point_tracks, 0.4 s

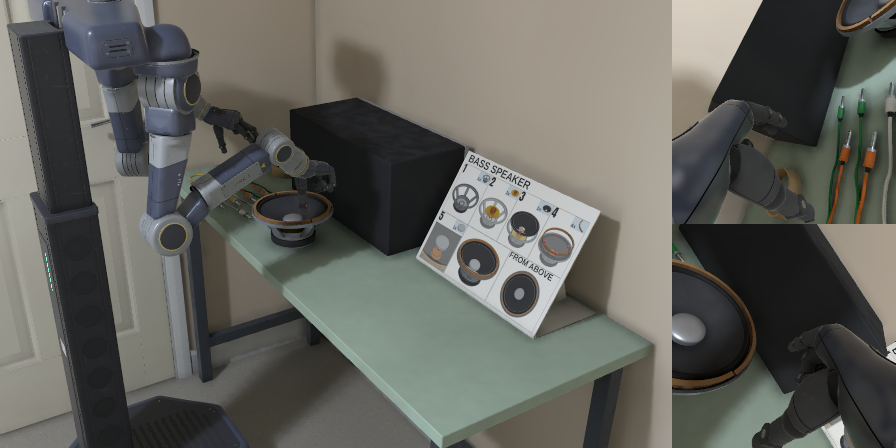R -45 -58 1869, 21 84 50, 51 -53 68, 72, tips 15 -12 123, 15 106 123, 6 44 74, -10 40 66, -22 39 59. L -286 -230 2262, 36 72 59, -91 15 38, 94, tips 15 8 124, 24 -101 125, 6 -101 125, -10 -40 66, -22 -39 59. Base. Camera 930, 0 -90 -44
0: (305.5, 156.0, 1.809)
1: (306.4, 209.0, 1.838)
2: (326.3, 189.9, 1.900)
3: (0.015, -0.012, 0.123)
4: (0.015, 0.106, 0.123)
5: (0.006, 0.044, 0.074)
6: (-0.010, 0.040, 0.066)
7: (-0.022, 0.039, 0.059)
10: (220.5, 112.5, 2.191)
11: (222.2, 148.8, 2.283)
12: (255.5, 141.6, 2.241)
13: (0.015, 0.008, 0.124)
14: (0.024, -0.101, 0.125)
15: (0.006, -0.101, 0.125)
16: (-0.010, -0.040, 0.066)
17: (-0.022, -0.039, 0.059)
base: (0.000, 0.000, 0.000)

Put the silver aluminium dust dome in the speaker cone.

0: (318.1, 169.1, 1.729)
1: (329.4, 222.5, 1.764)
2: (340.8, 197.9, 1.829)
3: (0.016, -0.012, 0.123)
6: (-0.010, 0.040, 0.065)
7: (-0.021, 0.039, 0.059)
10: (220.6, 112.6, 2.192)
11: (222.3, 148.9, 2.283)
12: (255.5, 141.6, 2.241)
16: (-0.010, -0.040, 0.065)
17: (-0.021, -0.039, 0.059)
